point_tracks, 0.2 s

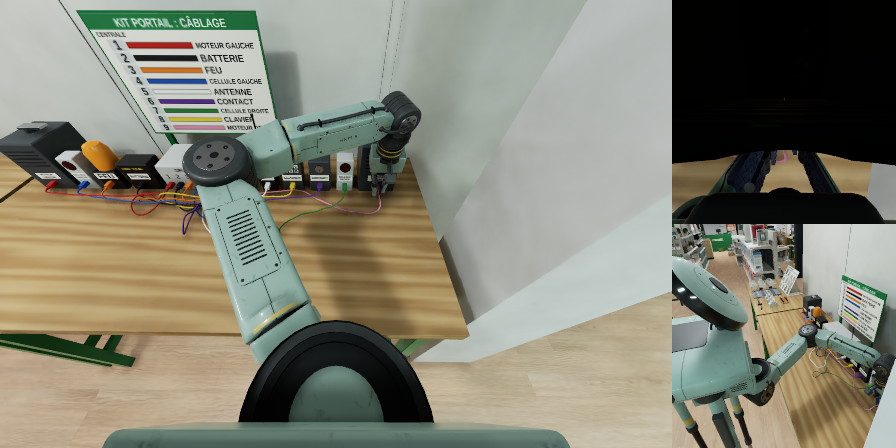R 131 -113 687, 0 47 88, 100 1 0, 14. Base. Head 0 50. Camera 505, 0 -64 -77
0: (385.8, 157.6, 0.581)
1: (372.4, 186.2, 0.687)
2: (383.4, 186.3, 0.687)
base: (0.000, 0.000, 0.000)
head: (0.001, 0.878)

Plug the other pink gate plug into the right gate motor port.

0: (385.1, 156.0, 0.588)
1: (374.2, 184.2, 0.694)
2: (380.7, 184.3, 0.694)
